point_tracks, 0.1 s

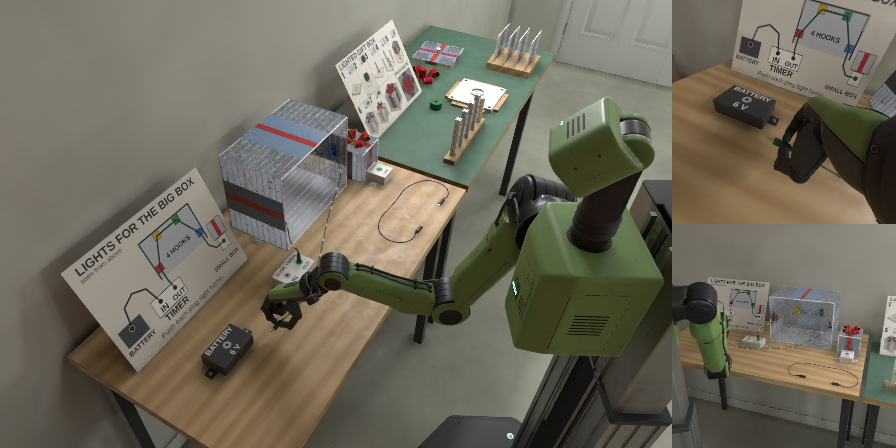R -141 247 1344, -19 89 42, -88 -35 33, 1, tips 18 34 106, 19 56 107, 7 44 67, -10 42 59. Base. Camera 1133, -1 -73 -68
0: (284.4, 283.1, 1.294)
1: (280.6, 326.4, 1.341)
2: (273.4, 322.9, 1.348)
3: (0.018, 0.034, 0.106)
4: (0.019, 0.056, 0.107)
5: (0.007, 0.044, 0.067)
6: (-0.010, 0.042, 0.059)
base: (0.000, 0.000, 0.000)

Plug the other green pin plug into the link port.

0: (285.0, 280.2, 1.292)
1: (281.1, 323.6, 1.339)
2: (274.1, 320.2, 1.346)
3: (0.018, 0.036, 0.105)
4: (0.019, 0.053, 0.106)
6: (-0.010, 0.041, 0.060)
